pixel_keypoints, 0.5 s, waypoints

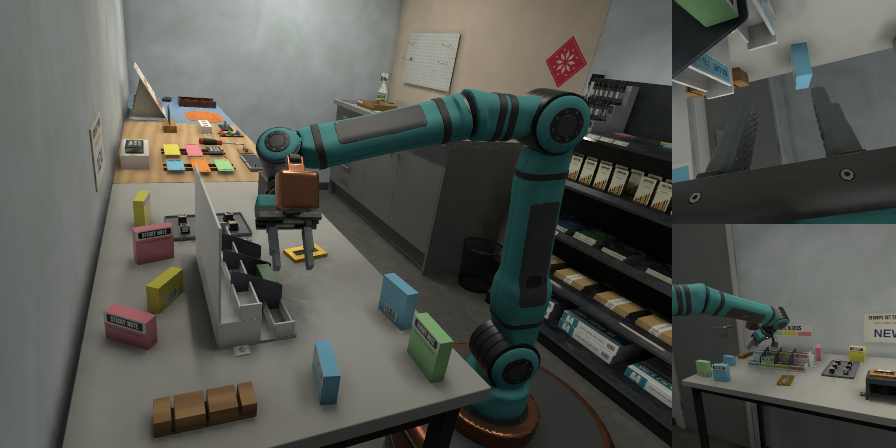R -72 65 711, 15 88 -44, 95 0 32, 46. Base. Camera 453, 11 -92 -38

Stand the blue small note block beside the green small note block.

R483548377468658356510656351
